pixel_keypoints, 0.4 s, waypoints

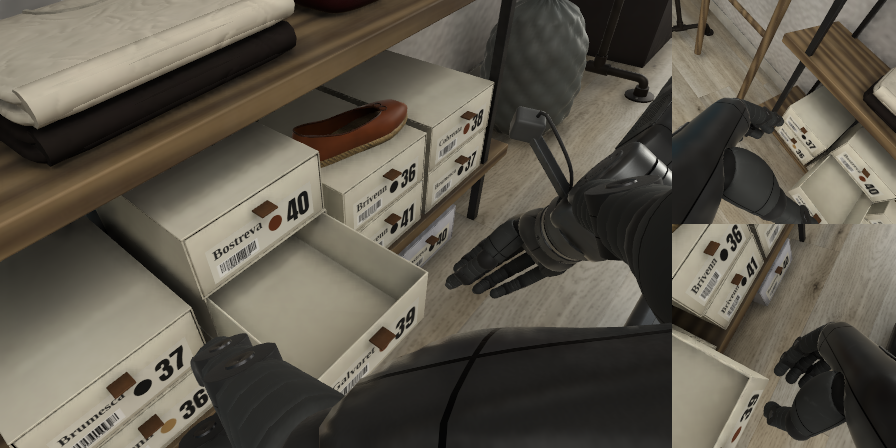R 149 59 579, -66 56 50, 48 -19 86, 28, tips 15 25 124, 21 68 126, 4 68 125, -12 69 122, -28 71 109. L 24 20 135, -10 -10 99, 91 -42 5, 96, tips 15 12 123, 21 -106 124, 4 -106 125, -13 -107 122, -28 -104 102. Camera 654, -6 -74 -67

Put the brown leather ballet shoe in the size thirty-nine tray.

R681413529611527561617497545t500500501i500500500m500500500r500500500l500500500 L960973500768476498393743497
